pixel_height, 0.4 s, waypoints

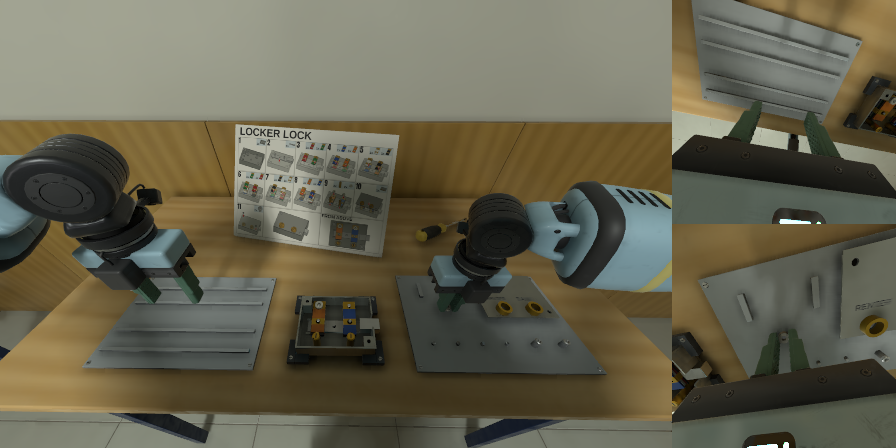R 226 412 240, -1 100 0, 100 1 1, 14. L -261 318 203, 0 100 0, 100 0 0, 60. Base. Head 0 40. Camera 443, 0 64 77, 100 0 0

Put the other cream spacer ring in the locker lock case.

R441293069500500500495 L173293126 B500500500
